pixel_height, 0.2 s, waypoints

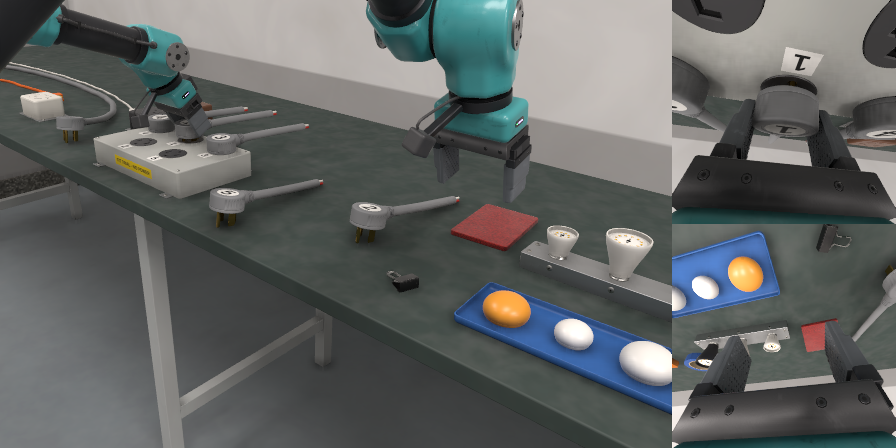R 185 251 682, 17 97 19, -75 0 66, 80. L -294 347 1218, 33 86 38, -76 0 65, 57. Camera 432, 1 43 91, 100 -3 0

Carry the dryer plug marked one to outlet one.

R479176181500500500500 L191124083500500501510
